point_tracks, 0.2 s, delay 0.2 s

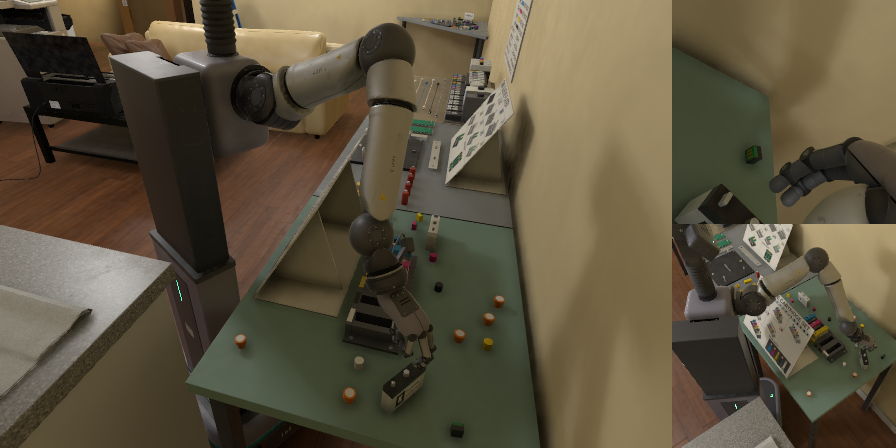R 119 203 670, -2 83 56, 58 46 -67, 41, tips 12 12 105, 19 66 105, 5 66 105, -8 34 55. Base. Camera 1465, 2 -83 -56
0: (416.7, 293.3, 0.603)
1: (394.6, 335.1, 0.690)
2: (420.7, 359.7, 0.649)
3: (0.012, 0.012, 0.105)
4: (0.019, 0.066, 0.105)
5: (0.005, 0.066, 0.105)
6: (-0.008, 0.034, 0.055)
base: (0.000, 0.000, 0.000)

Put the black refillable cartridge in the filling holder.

0: (417.6, 310.2, 0.595)
1: (393.7, 350.8, 0.681)
2: (421.9, 375.2, 0.643)
3: (0.013, 0.012, 0.104)
5: (0.005, 0.067, 0.105)
